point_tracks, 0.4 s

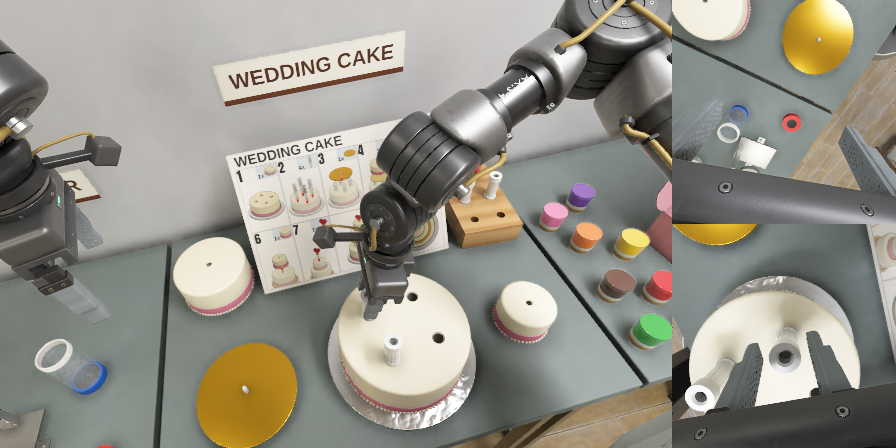R 51 119 613, -12 67 73, -13 -74 66, 42. L -286 57 448, 8 66 75, 45 64 -62, 110. Base. Camera 704, -8 -66 -75
0: (382.9, 250.9, 0.525)
1: (370.7, 314.6, 0.592)
2: (363.6, 281.0, 0.633)
10: (20.9, 199.7, 0.358)
11: (95.6, 315.6, 0.408)
12: (89.1, 235.1, 0.488)
base: (0.000, 0.000, 0.000)

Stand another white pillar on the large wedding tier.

0: (382.7, 246.9, 0.519)
1: (370.4, 311.7, 0.586)
2: (363.2, 277.9, 0.627)
10: (21.2, 199.9, 0.359)
11: (95.7, 315.7, 0.408)
12: (89.3, 235.2, 0.488)
